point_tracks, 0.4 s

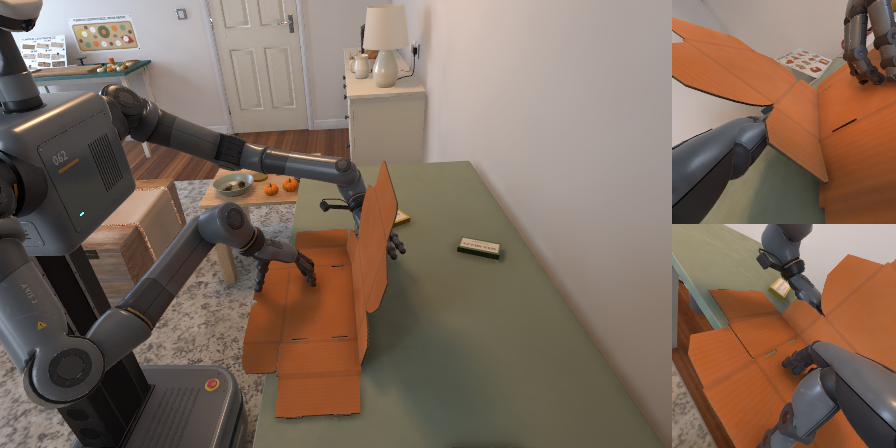R -122 131 944, 4 85 52, 93 -22 29, 96, tips 17 -12 122, 29 104 124, 6 107 125, -18 107 121. L 97 87 1029, 23 97 12, -28 -6 96, 26, tips 57 -103 74, 33 -139 101, 6 -152 102, -22 -144 97. Base. Camera 1406, -6 -84 -53
0: (276.9, 236.3, 0.882)
1: (257.9, 285.9, 0.928)
2: (306.2, 273.1, 0.961)
3: (0.017, -0.012, 0.122)
4: (0.029, 0.104, 0.124)
5: (0.006, 0.107, 0.125)
6: (-0.018, 0.107, 0.121)
10: (362.9, 211.4, 1.014)
11: (370.0, 256.0, 1.051)
12: (376.7, 258.5, 1.007)
13: (0.057, -0.103, 0.074)
14: (0.033, -0.139, 0.101)
15: (0.006, -0.152, 0.102)
16: (-0.022, -0.144, 0.097)
base: (0.000, 0.000, 0.000)

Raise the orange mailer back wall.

0: (278.1, 239.1, 0.885)
1: (257.7, 288.0, 0.929)
2: (306.1, 276.4, 0.964)
3: (0.017, -0.013, 0.122)
4: (0.029, 0.106, 0.123)
5: (0.006, 0.107, 0.126)
10: (353.7, 205.2, 0.983)
11: (357.9, 244.6, 1.053)
12: (361.5, 252.9, 1.009)
13: (0.060, -0.102, 0.073)
14: (0.033, -0.143, 0.097)
